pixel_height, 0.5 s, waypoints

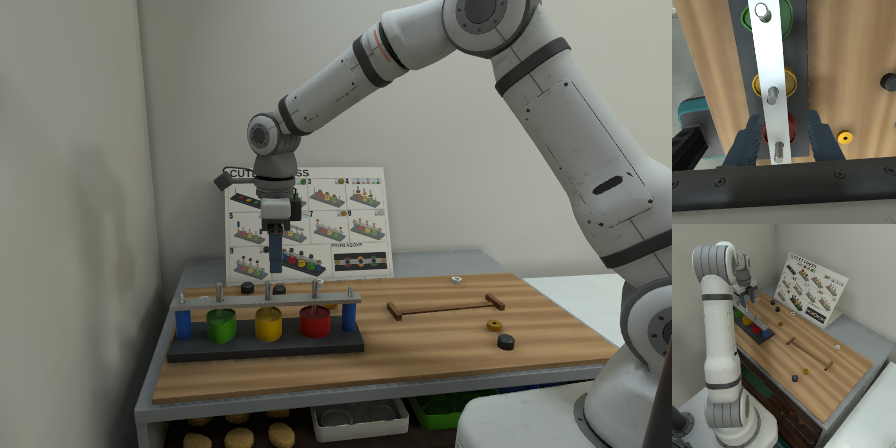R -100 300 768, 0 100 0, -16 0 99, 44. Base. Camera 469, 1 29 96, 100 -3 0

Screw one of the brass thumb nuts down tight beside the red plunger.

R318266120499490499500
